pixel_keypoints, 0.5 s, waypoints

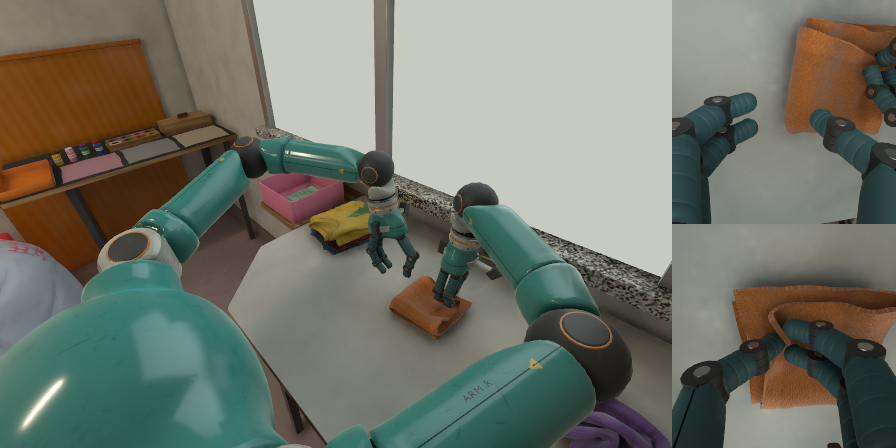R 245 157 728, -1 83 55, -71 38 -60, 0, tips 0 -8 144, 12 8 145, -12 7 145. L 134 99 758, 24 88 40, 68 14 -72, 41, tips 0 29 145, 12 -29 146, -12 -29 147. Base. Camera 598, -8 -83 -56

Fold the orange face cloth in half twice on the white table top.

R626539503t500503499i500497499m500498499 L549493500570570497547558503t500500500i500500500m500500500 B500500500
